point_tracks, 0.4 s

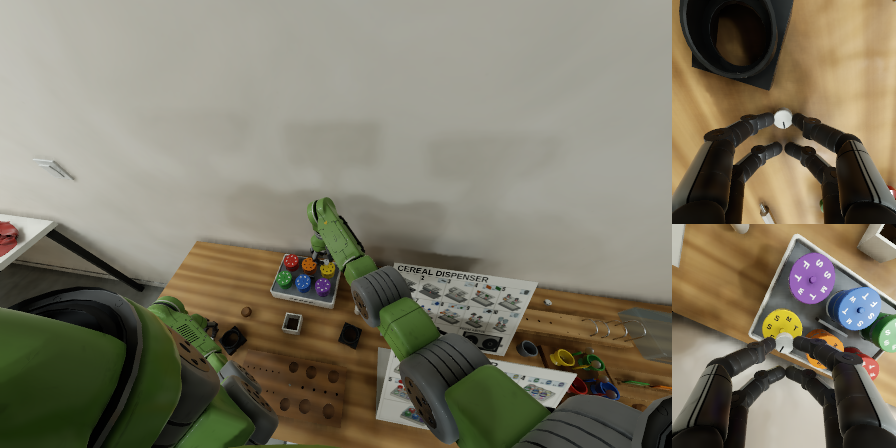R -41 127 860, 0 64 77, -95 24 -21, 17, tips 18 -16 147, 18 17 147, -18 8 143, -18 -6 143. L -463 404 794, 0 64 77, -44 69 -58, 17, tips 18 15 146, 18 -18 146, -18 -9 144, -18 9 144. Base. Camera 884, 0 -64 -77
0: (323.1, 237.5, 0.768)
1: (328.9, 254.7, 0.864)
2: (319.7, 257.4, 0.856)
3: (0.018, -0.016, 0.147)
4: (0.018, 0.017, 0.147)
5: (-0.018, 0.008, 0.143)
6: (-0.018, -0.006, 0.143)
10: (187.3, 327.4, 0.702)
11: (200.3, 342.2, 0.783)
12: (208.4, 331.9, 0.805)
13: (0.018, 0.015, 0.146)
14: (0.018, -0.018, 0.146)
15: (-0.018, -0.009, 0.144)
16: (-0.018, 0.009, 0.144)
base: (0.000, 0.000, 0.000)

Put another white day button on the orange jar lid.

0: (323.1, 237.4, 0.768)
1: (327.0, 255.2, 0.862)
2: (321.6, 256.7, 0.858)
3: (0.018, -0.009, 0.144)
4: (0.018, 0.007, 0.143)
5: (-0.018, 0.007, 0.143)
10: (183.7, 324.2, 0.683)
11: (199.1, 337.5, 0.769)
12: (204.2, 331.4, 0.781)
13: (0.018, 0.008, 0.144)
14: (0.018, -0.008, 0.143)
15: (-0.018, -0.008, 0.143)
16: (-0.018, 0.008, 0.143)
